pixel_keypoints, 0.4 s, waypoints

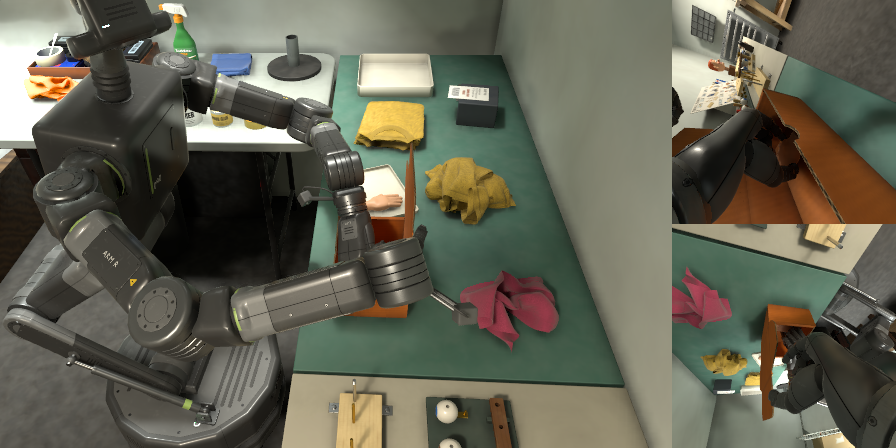R 119 33 838, 38 -52 77, -40 66 64, 30, tips 15 15 124, 16 78 125, 6 43 74, -10 41 66, -21 39 60. L 66 109 1060, 46 73 52, 24 -66 71, 25, tips 15 -19 124, 15 -74 125, 6 -45 63, -10 -42 56, -22 -42 51. Base. Camera 1609, -3 -74 -67

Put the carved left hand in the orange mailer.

R550598500582514498564546502t500499500i500500500m500500499r500500500l500500500 L505526511532579505530595516t501489498i501510498m500500500r500500500l500500500 B500500500
